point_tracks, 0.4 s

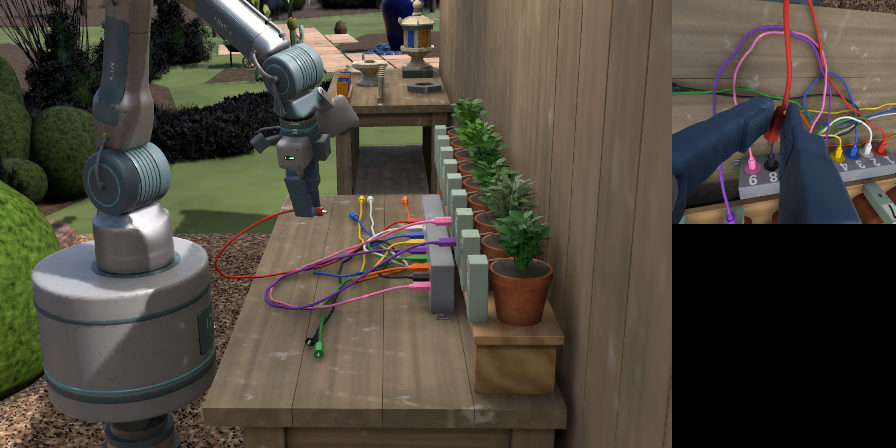R -45 -28 1488, 10 87 49, 30 -50 82, 12. Base. Camera 610, -3 -95 -31
0: (301.1, 143.9, 1.429)
1: (306.1, 211.3, 1.475)
2: (312.0, 202.4, 1.501)
base: (0.000, 0.000, 0.000)

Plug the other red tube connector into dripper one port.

0: (329.9, 129.0, 1.532)
1: (333.8, 190.4, 1.585)
2: (336.1, 185.1, 1.602)
